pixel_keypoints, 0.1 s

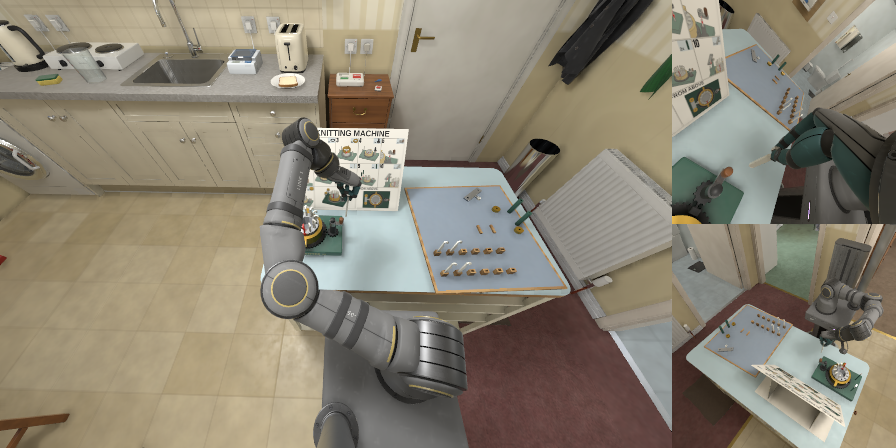R 33 -75 631, 1 59 81, 99 10 -8, 0, tips 12 35 105, 14 45 106, 6 37 53. Base. Camera 698, 0 -59 -81

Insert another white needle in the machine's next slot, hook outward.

R479393515479446511486445516t501509497i501492497m500499501 B500500500
